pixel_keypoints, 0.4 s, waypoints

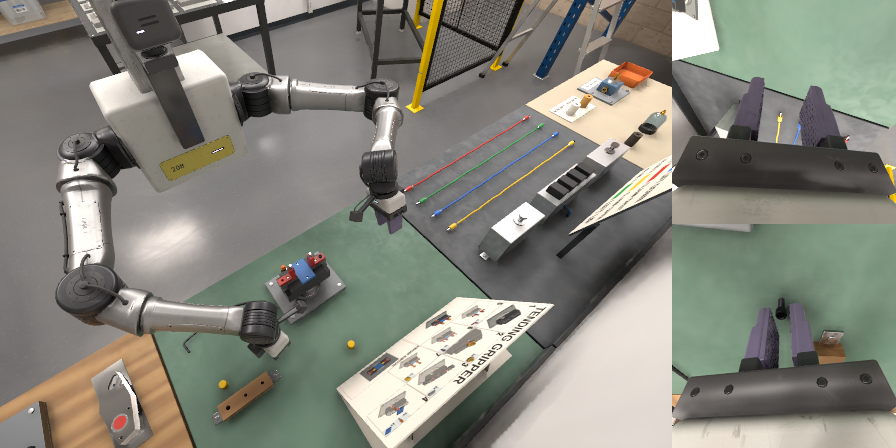R -161 310 811, 1 58 81, 78 50 -37, 15. L 141 -3 830, 23 74 63, -49 -47 73, 38. Base. Camera 868, 0 -59 -81

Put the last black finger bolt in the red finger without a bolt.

R428654491434673488440680495 L546441500 B500500500
